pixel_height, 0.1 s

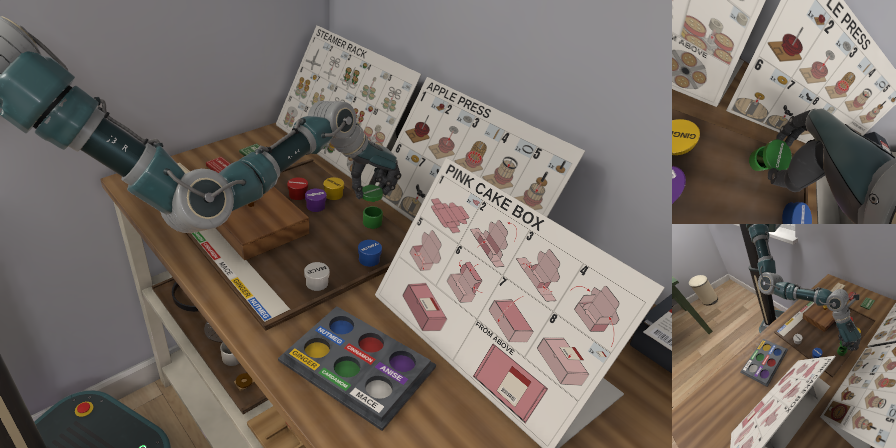R 88 711 1072, 1 100 -1, 92 -1 40, 42, tips 15 14 124, 25 71 125, 6 71 125, -10 42 56, -22 42 51. Base. Camera 812, 1 60 80, 100 -1 0

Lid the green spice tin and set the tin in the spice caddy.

R373191093500500500485t502528494i498487497m499487496r500500500l501499501 B500500500
